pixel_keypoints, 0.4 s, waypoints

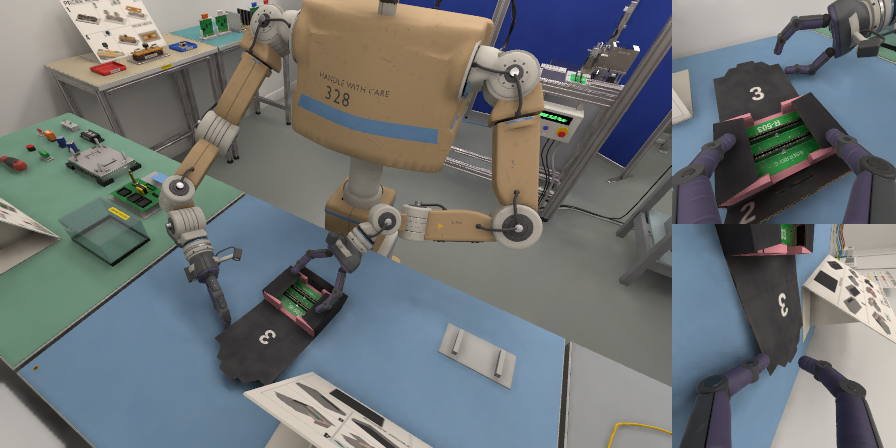R -231 198 695, 46 85 -25, 30 -41 -86, 33, tips 0 -25 146, 0 24 146. L -66 145 763, -75 66 7, -50 -63 60, 105, tips 0 57 146, 0 -64 145. Base. Camera 682, 6 -72 -69

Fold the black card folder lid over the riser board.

R372558516392635482392622496t500505498i500500500 L510546508462571507482623519t500501500i500506502
